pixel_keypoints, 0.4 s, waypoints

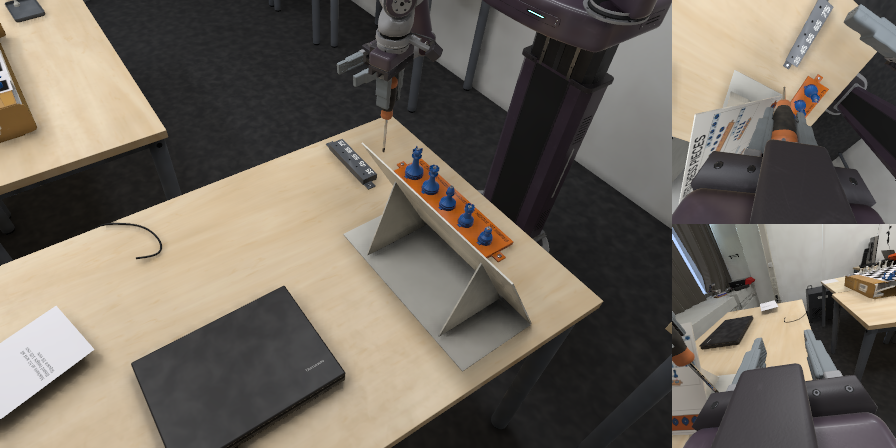R 34 -365 1247, -81 48 -33, -58 -61 54, 56. L 114 -275 1120, 0 67 75, 62 -59 52, 30. Base. Camera 942, 0 -67 -75

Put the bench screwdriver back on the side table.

R575264475559309465534291458 L555235500556304498545318501 B500500500
